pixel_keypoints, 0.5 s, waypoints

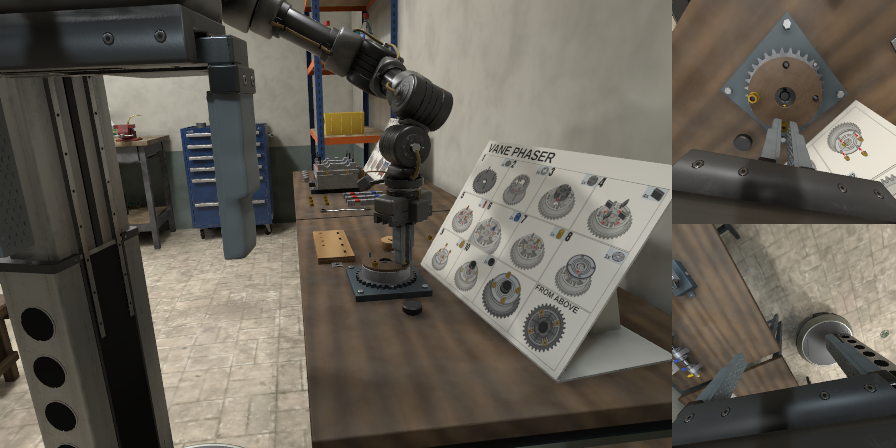R -106 3 209, 3 96 28, -99 0 10, 110. L 128 61 809, 3 96 28, 77 -20 61, 9. Base. Camera 352, -3 -96 -27

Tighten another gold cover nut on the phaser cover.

R235115501 L566454500571545492560547508 B500500500
